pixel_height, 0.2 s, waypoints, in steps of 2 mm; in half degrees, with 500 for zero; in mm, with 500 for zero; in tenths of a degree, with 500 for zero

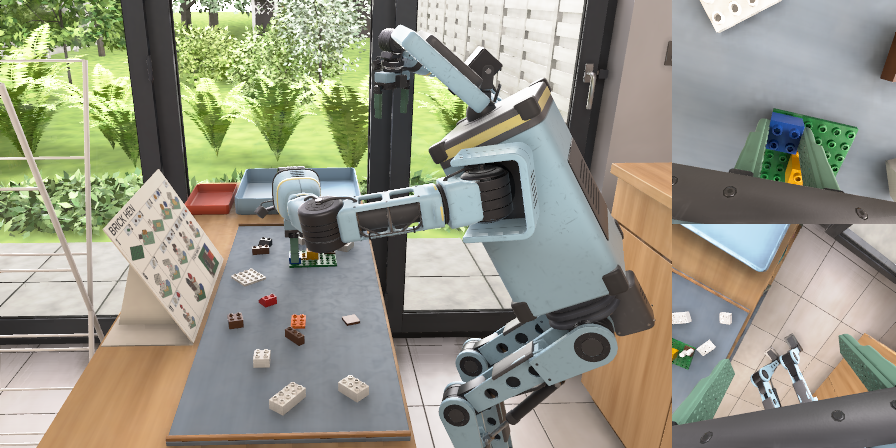R 170 335 1807, 0 100 0, 70 0 71, 110. L -110 647 1427, 1 100 -1, -7 1 100, 31. Base. Camera 1446, 0 36 93, 100 0 0

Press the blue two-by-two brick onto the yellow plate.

R390111555 L294256397500500500491 B500500500
